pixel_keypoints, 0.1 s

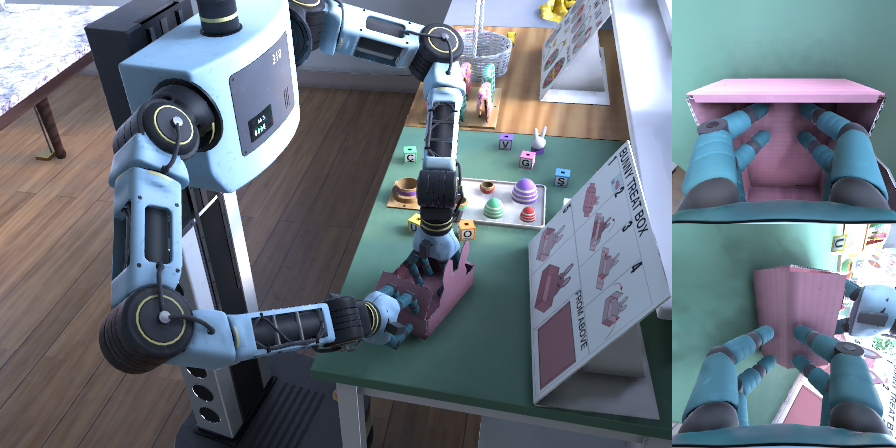R 118 164 1186, 52 7 85, 31 -94 -11, 19, tips 19 -18 131, 19 18 131, -19 17 131, -19 -17 131. L 197 112 1313, 7 79 60, 79 32 -52, 31, tips 18 24 131, 19 -24 131, -19 -24 131, -19 24 131. Base. Camera 1648, -7 -80 -60

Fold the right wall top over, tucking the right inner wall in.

R543614506564644504574611509t500500500i500505501m500503501r500499500 L598518506606593507587581504t500500500i500502501m500496502r500502501 B500500500
